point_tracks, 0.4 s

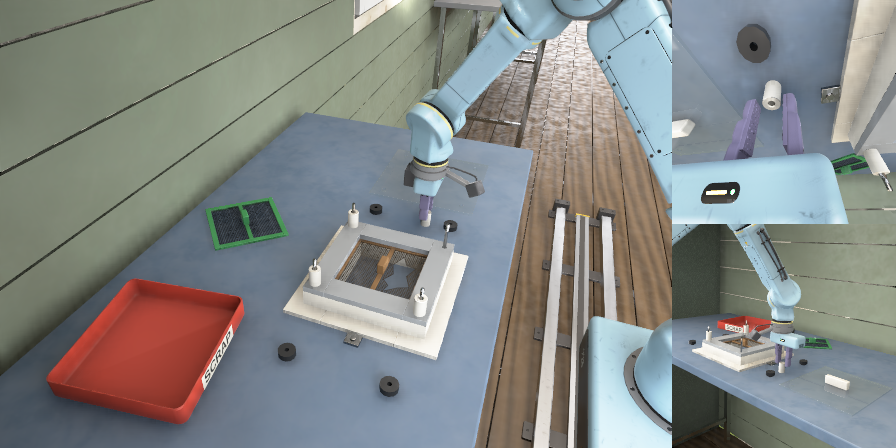R 172 -23 975, 0 82 58, -39 53 -75, 28. Base. Camera 585, 0 -81 -58
0: (429.9, 156.3, 0.905)
1: (426.4, 205.0, 0.993)
2: (420.2, 217.7, 0.957)
base: (0.000, 0.000, 0.000)

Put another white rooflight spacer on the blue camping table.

0: (421.7, 108.6, 0.839)
1: (418.7, 165.4, 0.926)
2: (411.8, 177.3, 0.890)
